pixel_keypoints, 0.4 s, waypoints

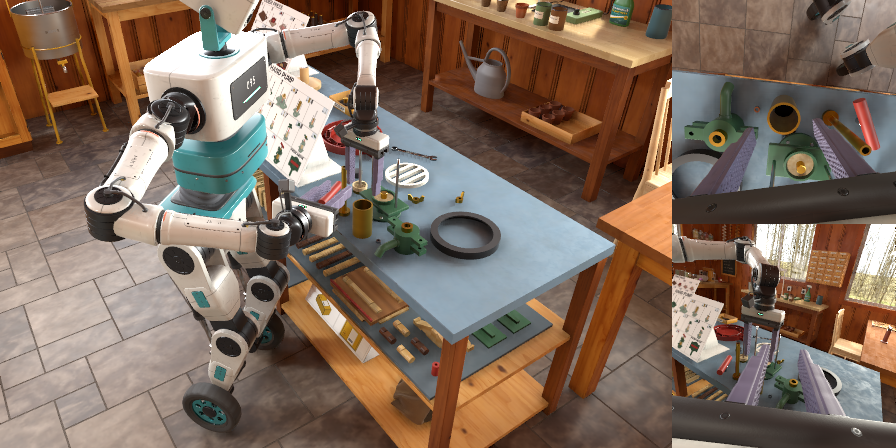R 2 -75 1290, 46 -41 79, 89 26 -38, 40. L 76 -109 1625, 0 81 59, -75 -39 54, 80. Base. Camera 1037, -1 -81 -59

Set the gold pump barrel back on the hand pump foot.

R473479500488443500512452500 L526427534513471532539490533 B500500500
